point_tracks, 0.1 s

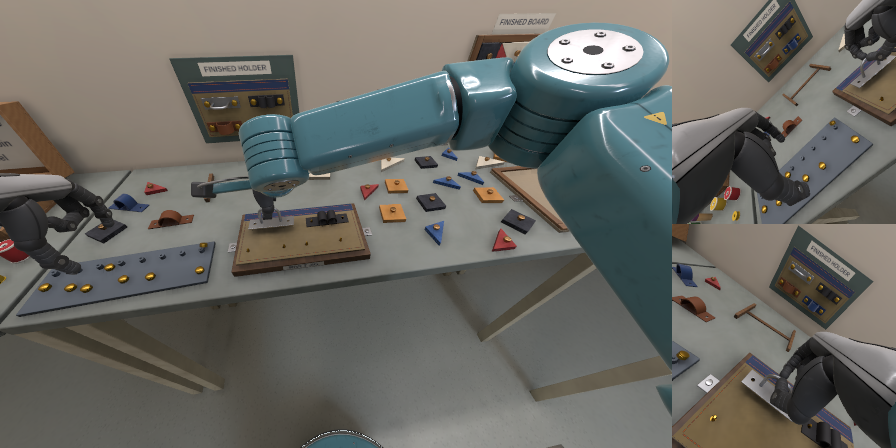R -139 -28 458, -18 65 73, -19 -76 62, 0, tips 18 37 106, 19 52 108, 7 45 63. L -357 25 324, 0 70 72, 15 71 -69, 47, tips 15 -5 124, 16 -89 125, 6 -44 74. Base. Head -9 46. Camera 381, 0 -70 -72
0: (264.0, 158.7, 0.370)
1: (266.9, 212.9, 0.452)
2: (266.8, 205.9, 0.465)
3: (0.018, 0.037, 0.106)
4: (0.019, 0.052, 0.108)
5: (0.007, 0.045, 0.063)
10: (-0.9, 167.2, 0.238)
11: (72.9, 259.1, 0.300)
12: (101.2, 223.6, 0.347)
13: (0.015, -0.005, 0.124)
14: (0.016, -0.089, 0.125)
15: (0.006, -0.044, 0.074)
base: (0.000, 0.000, 0.000)
head: (-0.153, 0.798)

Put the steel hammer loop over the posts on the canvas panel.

0: (265.4, 162.5, 0.376)
1: (267.6, 215.5, 0.457)
2: (267.4, 208.4, 0.470)
3: (0.020, 0.048, 0.100)
4: (0.022, 0.040, 0.099)
10: (-1.0, 167.4, 0.238)
11: (72.8, 259.3, 0.300)
12: (101.2, 223.7, 0.347)
13: (0.015, -0.004, 0.124)
14: (0.016, -0.090, 0.125)
